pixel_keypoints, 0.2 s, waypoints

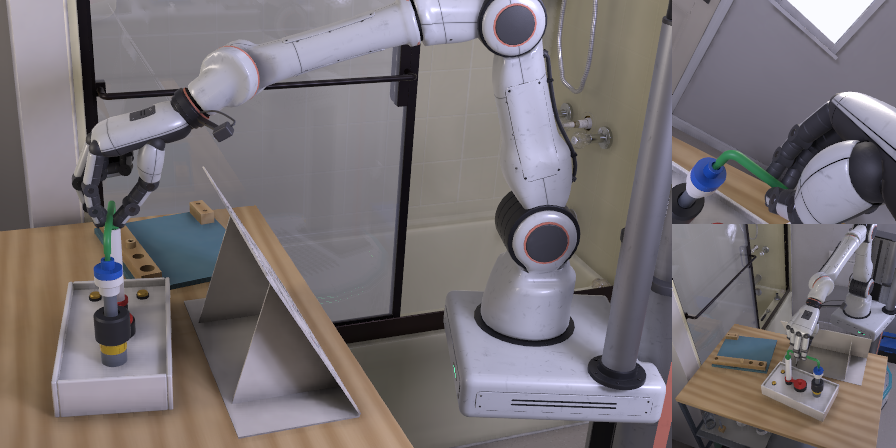R -346 -15 1475, -29 87 39, -94 -18 -30, 6, tips 22 53 176, 33 80 177, 9 79 177, -14 61 79, -31 60 72. Base. Camera 886, 4 -91 -42

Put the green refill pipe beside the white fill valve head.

R291378501282486500269482502t501517494i499492498m499492497r500500500l501500500 B500500500
